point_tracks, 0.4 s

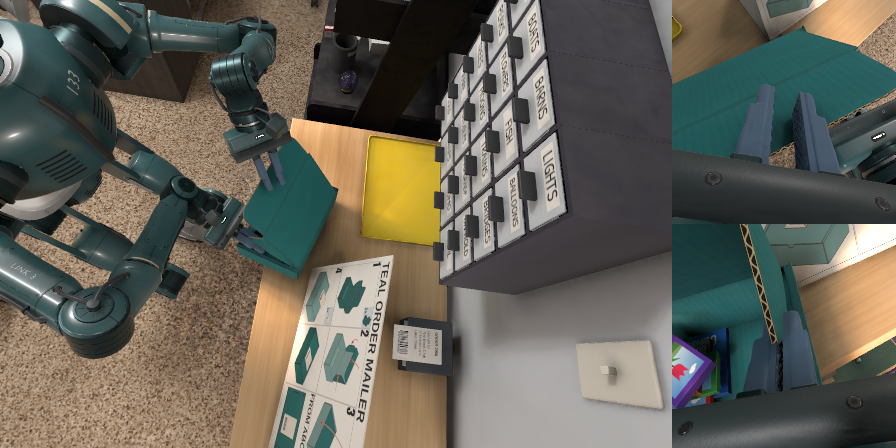R -174 52 825, 74 55 39, -45 83 -34, 2. L -125 -87 715, 20 76 62, -87 43 -25, 16. Base. Camera 917, 10 -35 -93
0: (215.0, 216.7, 0.778)
1: (262.4, 241.6, 0.828)
2: (257.5, 249.7, 0.821)
10: (252.4, 124.3, 0.641)
11: (264.7, 183.6, 0.711)
12: (281.0, 176.4, 0.720)
base: (0.000, 0.000, 0.000)

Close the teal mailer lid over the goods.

0: (215.5, 216.5, 0.779)
1: (262.4, 242.2, 0.828)
2: (257.9, 249.5, 0.821)
10: (239.8, 131.1, 0.674)
11: (249.1, 187.0, 0.745)
12: (265.7, 181.6, 0.752)
